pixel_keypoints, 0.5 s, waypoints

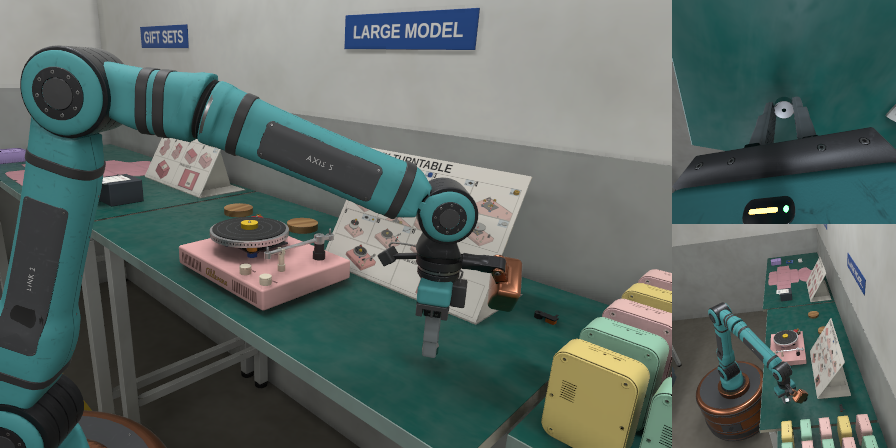R 152 192 807, -3 95 30, 28 -28 92, 25. Base. Camera 460, 3 -95 -30

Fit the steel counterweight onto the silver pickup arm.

R539464666537558674533553644 B500500500
